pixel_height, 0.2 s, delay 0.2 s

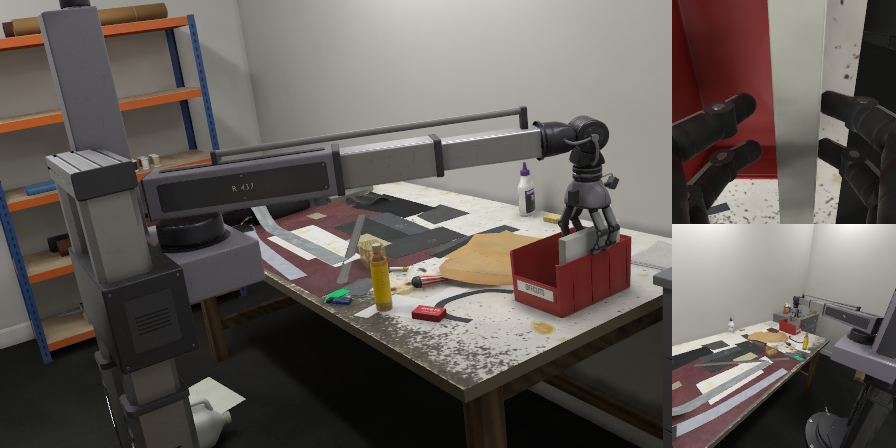R 485 530 1397, -1 100 3, 51 3 -86, 39, tips 19 -25 146, 18 30 146, -18 30 146, -18 -25 146. Camera 667, -4 28 96, 99 14 0

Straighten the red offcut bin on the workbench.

R587243136500500500503t500497501i500500501m500500501r500495501
